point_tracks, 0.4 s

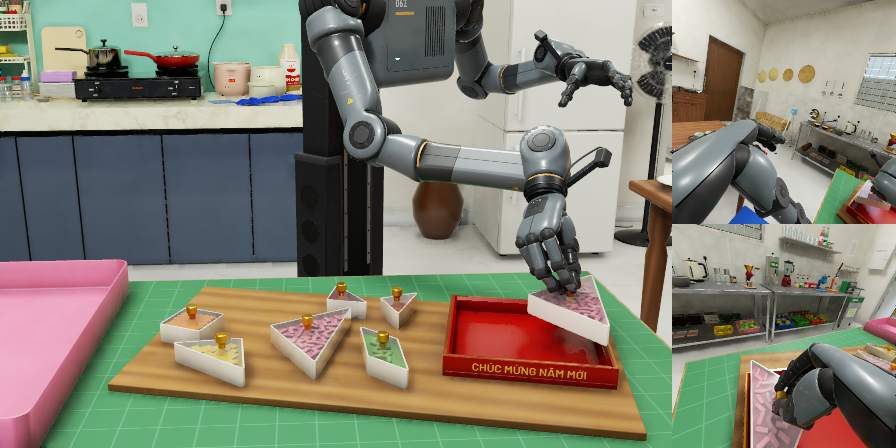R 339 84 1114, 35 93 -8, -68 19 -71, 7, tips 17 34 123, 25 58 125, 6 57 124, -14 43 56. L 521 -261 1558, -26 75 -61, -84 14 53, 96, tips 17 13 122, 29 -106 123, 6 -107 125, -18 -107 121. Base. Camera 512, -1 -96 -28
0: (537.9, 203.6, 1.124)
1: (572.7, 278.4, 1.124)
2: (564.2, 282.9, 1.105)
3: (0.017, 0.034, 0.123)
4: (0.025, 0.058, 0.125)
5: (0.006, 0.057, 0.124)
6: (-0.014, 0.043, 0.056)
10: (595.1, 58.3, 1.631)
11: (563.3, 101.0, 1.589)
12: (621.3, 88.2, 1.527)
13: (0.017, 0.013, 0.122)
14: (0.029, -0.106, 0.123)
15: (0.006, -0.107, 0.125)
16: (-0.018, -0.107, 0.121)
base: (0.000, 0.000, 0.000)

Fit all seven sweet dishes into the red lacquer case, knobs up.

0: (536.7, 222.2, 1.131)
1: (570.3, 296.9, 1.129)
2: (564.1, 300.6, 1.115)
3: (0.022, 0.067, 0.107)
4: (0.023, 0.039, 0.117)
5: (0.006, 0.044, 0.116)
6: (-0.013, 0.042, 0.057)
10: (594.8, 58.2, 1.632)
11: (563.1, 100.8, 1.589)
12: (621.1, 88.0, 1.528)
